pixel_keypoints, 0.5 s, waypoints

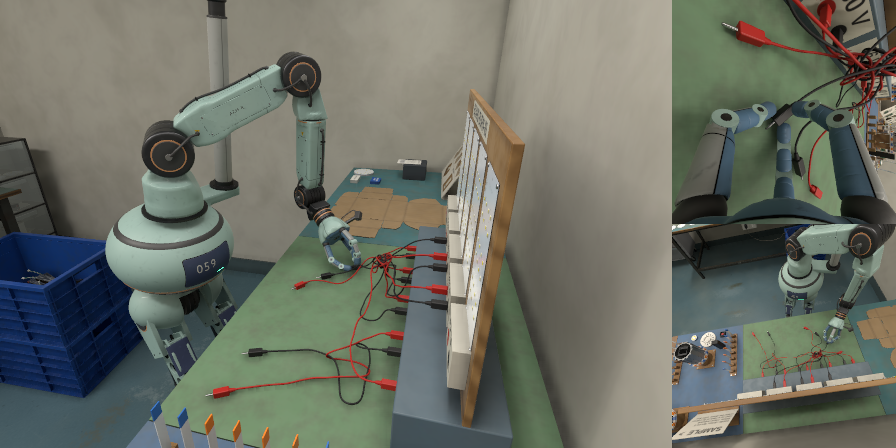R 50 111 1073, 52 79 -33, -48 -5 -88, 22, tips 0 -19 147, 16 10 147, -16 9 147. Base. Camera 556, -1 -92 -40

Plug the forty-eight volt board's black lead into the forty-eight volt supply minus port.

R495511502518560494515560512t500509497i488493495m510494496 B500500500
